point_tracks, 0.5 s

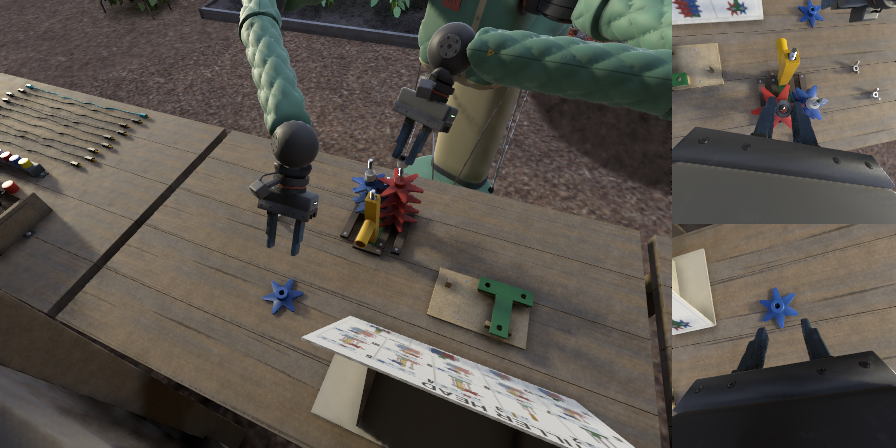R -110 44 727, -16 92 35, -92 -27 28, 47. L 141 -141 723, -34 84 42, -72 -52 46, 22. Camera 698, -6 -61 -79
0: (288.8, 189.0, 0.686)
1: (296.3, 248.9, 0.718)
2: (268.1, 239.7, 0.737)
10: (429.5, 97.2, 0.673)
11: (395.0, 150.5, 0.733)
12: (411.6, 159.3, 0.714)

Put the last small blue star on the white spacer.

0: (288.9, 227.9, 0.676)
1: (290.0, 286.9, 0.709)
2: (264.7, 272.3, 0.733)
10: (429.4, 97.2, 0.673)
11: (399.1, 152.8, 0.728)
12: (407.1, 157.0, 0.719)
